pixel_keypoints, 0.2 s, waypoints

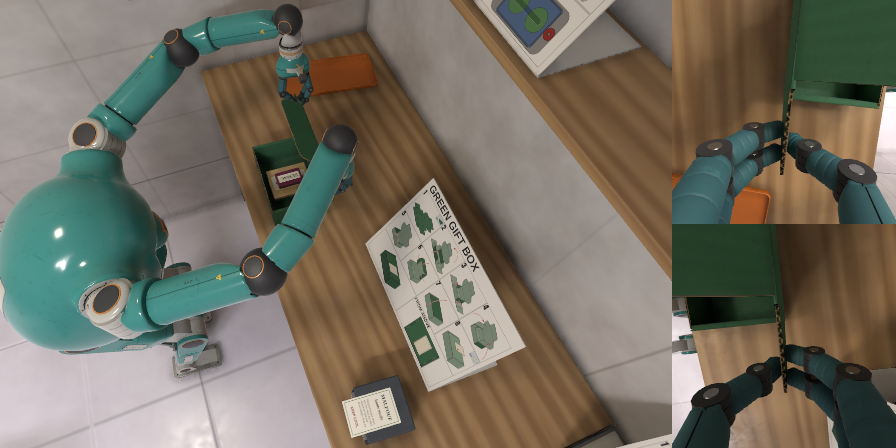R -12 -92 1109, -9 31 95, 96 -22 16, 0, tips 0 -7 145, 12 7 147, -12 7 146. L -111 -351 1248, 2 60 80, -93 31 -21, 0, tips 0 7 145, 12 -6 146, -12 -7 146. Base. Camera 1979, 3 -47 -88

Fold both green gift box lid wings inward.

R492414499486445500494444499t500521488i500482492m500485493 L451260497454318496460314498t500479488i500516492m500515493 B500500500
